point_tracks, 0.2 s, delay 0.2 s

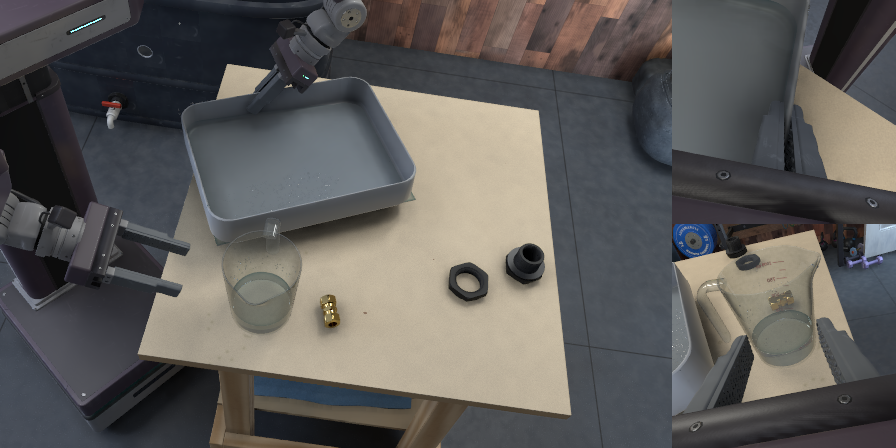R -238 66 965, 88 30 36, -4 81 -58, 60. L -164 -236 1286, -69 60 40, -33 -75 57, 4. Camera 978, 10 -57 -81
0: (93.4, 244.1, 0.921)
1: (180.2, 244.6, 0.988)
2: (170.5, 290.7, 0.942)
10: (292.6, 61.4, 1.239)
11: (251.0, 100.1, 1.293)
12: (254.1, 107.8, 1.280)

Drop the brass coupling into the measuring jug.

0: (93.0, 244.4, 0.921)
1: (179.9, 244.9, 0.988)
2: (170.2, 291.1, 0.941)
10: (292.4, 61.0, 1.240)
11: (250.9, 100.8, 1.292)
12: (253.5, 107.2, 1.280)
